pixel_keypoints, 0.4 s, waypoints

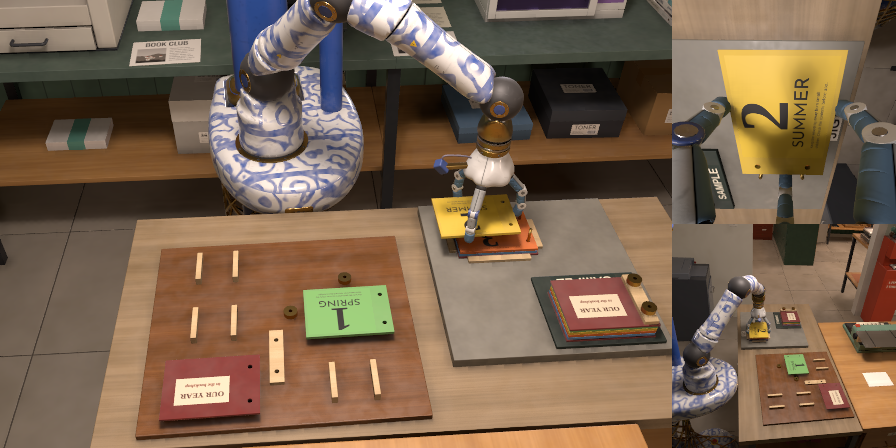R 278 -22 1407, 0 75 66, 43 -59 68, 123, tips 0 -72 147, 58 35 147, -59 36 145. Base. Camera 995, 0 -75 -66

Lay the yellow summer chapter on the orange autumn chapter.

R672406502652511505671455498t500512502i491493501m510493501 B500500500
